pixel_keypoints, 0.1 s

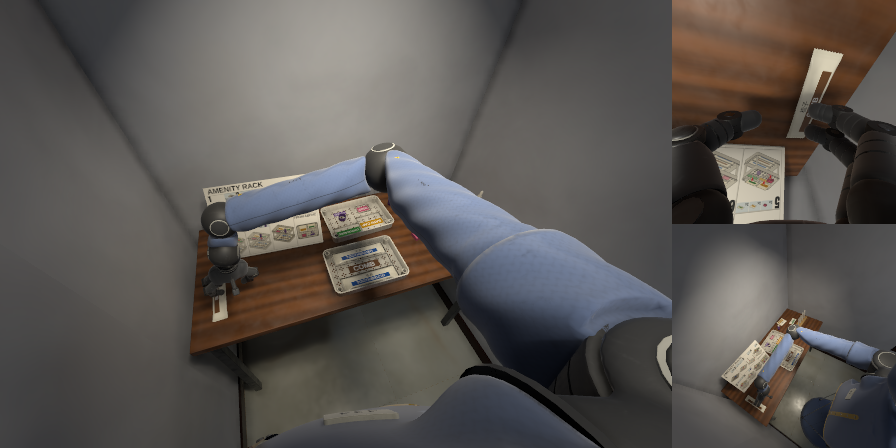R -359 211 877, -25 52 82, -88 22 -41, 55, tips 0 -39 165, 15 38 166, -15 38 166. Base. Head -15 47. Camera 865, 0 -68 -73

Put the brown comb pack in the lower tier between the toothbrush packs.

R380574509394589504374596511t500500500i500500500m500500500 E501500
